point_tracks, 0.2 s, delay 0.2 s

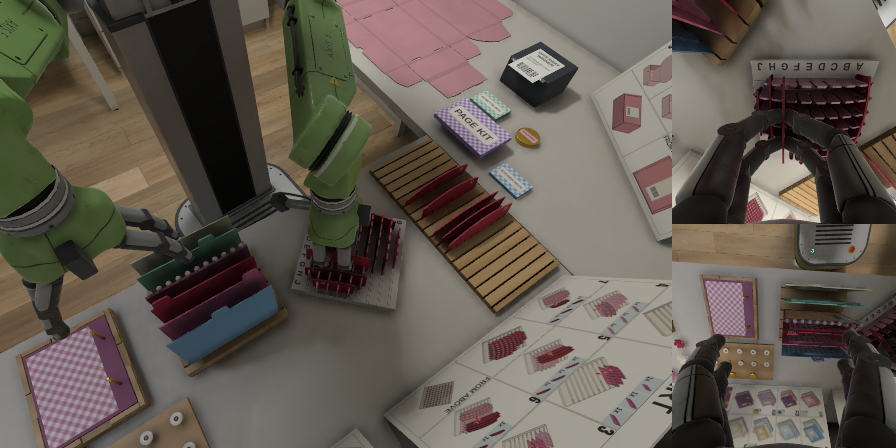R -250 63 448, -4 51 86, 78 -52 34, 126, tips 18 -74 147, 18 74 147, -18 74 147, -18 -74 147. L 4 46 634, 4 54 84, 22 -82 52, 0, tips 18 5 146, 18 -7 146, -18 -6 146, -18 5 146. Base. Camera 654, 4 -51 -86
0: (57.7, 224.4, 0.345)
1: (52.1, 315.8, 0.422)
2: (176.2, 243.3, 0.473)
3: (0.018, -0.074, 0.147)
4: (0.018, 0.074, 0.147)
5: (-0.018, 0.074, 0.147)
6: (-0.018, -0.074, 0.147)
10: (334.1, 209.4, 0.534)
11: (338.8, 246.2, 0.640)
12: (336.1, 256.8, 0.629)
13: (0.018, 0.005, 0.146)
14: (0.018, -0.007, 0.146)
15: (-0.018, -0.006, 0.146)
16: (-0.018, 0.005, 0.146)
base: (0.000, 0.000, 0.000)

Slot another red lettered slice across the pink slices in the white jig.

0: (58.0, 224.1, 0.345)
1: (52.1, 315.6, 0.422)
2: (176.3, 243.2, 0.473)
10: (333.5, 213.5, 0.543)
11: (338.1, 249.2, 0.649)
12: (335.5, 259.7, 0.639)
13: (0.018, -0.026, 0.125)
14: (0.018, 0.036, 0.110)
15: (-0.018, 0.037, 0.110)
16: (-0.018, -0.037, 0.111)
